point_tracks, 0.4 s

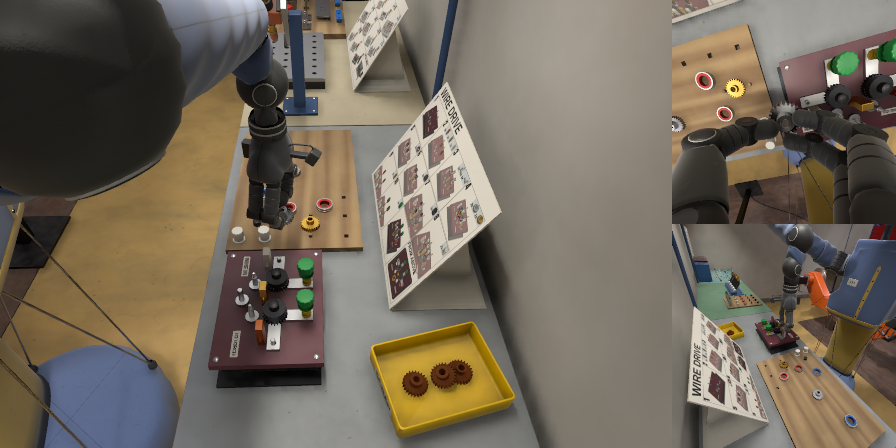R -109 -23 849, 0 70 72, -28 69 -67, 9, tips 0 -17 159, 15 19 161, -15 9 158. Base. Camera 730, 1 -71 -71
0: (271.2, 160.0, 0.763)
1: (280.3, 205.6, 0.858)
2: (274.7, 215.8, 0.839)
3: (0.000, -0.017, 0.159)
4: (0.015, 0.019, 0.161)
5: (-0.015, 0.009, 0.158)
base: (0.000, 0.000, 0.000)

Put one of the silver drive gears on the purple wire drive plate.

0: (242.7, 210.7, 0.680)
1: (253.5, 257.0, 0.772)
2: (250.0, 265.9, 0.758)
3: (0.000, -0.012, 0.156)
4: (0.015, 0.010, 0.158)
5: (-0.015, 0.009, 0.157)
